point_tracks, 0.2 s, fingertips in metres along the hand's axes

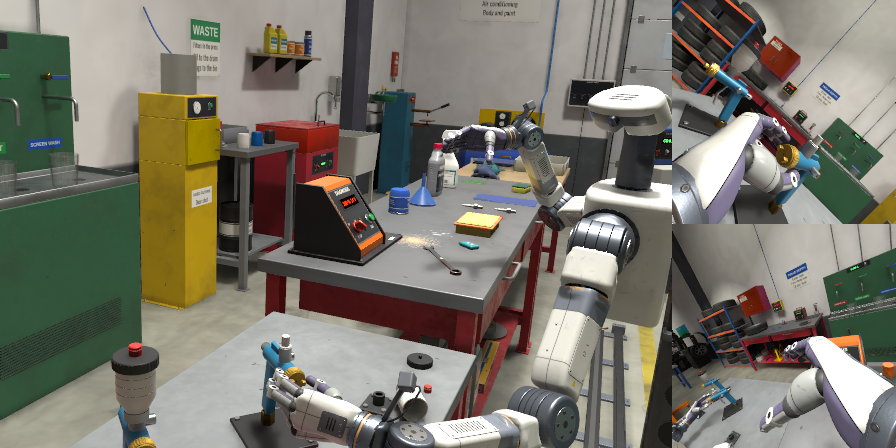R 339 -188 1633, -48 58 -66, -87 -43 25, 96, tips 15 -12 123, 21 106 124, 4 106 125, -13 107 122, -28 104 102. L -67 258 1053, -45 -23 86, 85 19 50, 45, tips 15 -17 124, 24 -77 125, 6 -77 125, -10 -40 66, -21 -39 59. Base. Camera 654, 5 -97 -24
0: (482.5, 127.2, 1.712)
1: (488.3, 158.6, 1.618)
2: (446.6, 140.6, 1.648)
3 thumb: (0.015, -0.012, 0.123)
4 index: (0.021, 0.106, 0.124)
5 middle: (0.004, 0.106, 0.125)
6 ring: (-0.013, 0.107, 0.122)
7 little: (-0.028, 0.104, 0.102)
10: (326.2, 414.9, 0.950)
11: (311.3, 380.6, 1.069)
12: (276.6, 377.7, 1.037)
13 thumb: (0.015, -0.017, 0.124)
14 index: (0.024, -0.077, 0.125)
15 middle: (0.006, -0.077, 0.125)
16 ring: (-0.010, -0.040, 0.066)
17 little: (-0.021, -0.039, 0.059)
base: (0.000, 0.000, 0.000)

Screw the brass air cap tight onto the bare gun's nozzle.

0: (482.6, 127.2, 1.712)
1: (488.4, 158.6, 1.618)
2: (446.7, 140.5, 1.647)
10: (326.8, 415.0, 0.949)
11: (312.5, 372.7, 1.066)
12: (276.3, 384.7, 1.039)
13 thumb: (0.015, -0.016, 0.124)
16 ring: (-0.010, -0.040, 0.065)
17 little: (-0.021, -0.039, 0.060)
